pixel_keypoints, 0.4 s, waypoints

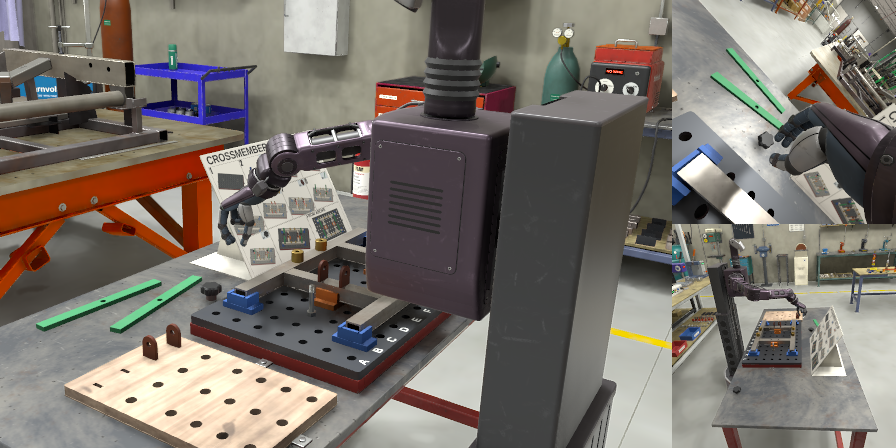R -193 30 1397, -3 95 30, -91 -15 39, 16, tips 12 26 104, 20 54 105, 6 54 105, -9 34 56, -18 33 49. Base. Camera 588, 3 -95 -31

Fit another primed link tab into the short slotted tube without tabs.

R355434488367525491346522485m500500500r500500500l501500501 B500500500
